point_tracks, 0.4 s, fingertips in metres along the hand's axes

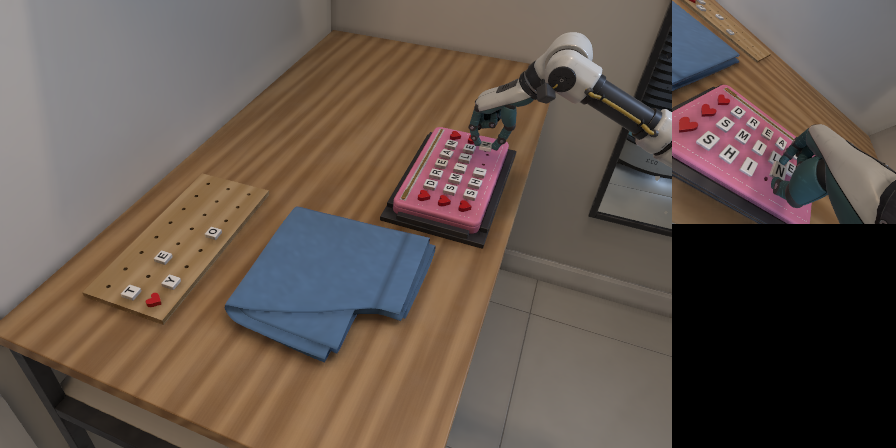R 307 -166 1133, -1 75 66, -92 -27 29, 10, tips 15 29 124, 15 64 125, 7 45 63, -10 42 56, -22 42 50. Base. Camera 710, 0 -76 -65
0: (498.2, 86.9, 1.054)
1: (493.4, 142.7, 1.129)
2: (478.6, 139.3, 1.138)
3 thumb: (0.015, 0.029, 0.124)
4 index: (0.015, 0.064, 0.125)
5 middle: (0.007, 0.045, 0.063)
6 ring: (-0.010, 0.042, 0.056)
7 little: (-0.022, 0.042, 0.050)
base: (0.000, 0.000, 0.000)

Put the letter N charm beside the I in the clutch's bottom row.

0: (498.8, 96.8, 1.069)
1: (490.1, 150.6, 1.145)
2: (480.5, 148.1, 1.151)
3 thumb: (0.016, 0.038, 0.122)
4 index: (0.016, 0.056, 0.123)
6 ring: (-0.010, 0.041, 0.056)
7 little: (-0.021, 0.042, 0.050)
